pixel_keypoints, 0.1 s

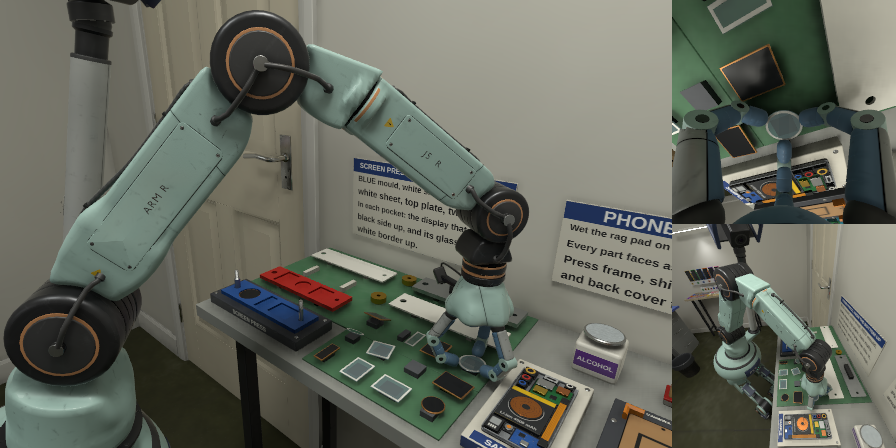R 210 218 664, 0 94 33, 100 2 -6, 38, tips 0 -28 132, 23 13 133, -23 14 132. Base. Camera 422, 0 -94 -33

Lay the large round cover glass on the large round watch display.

R642605500617707500651710500t500505500i498498500m501498500
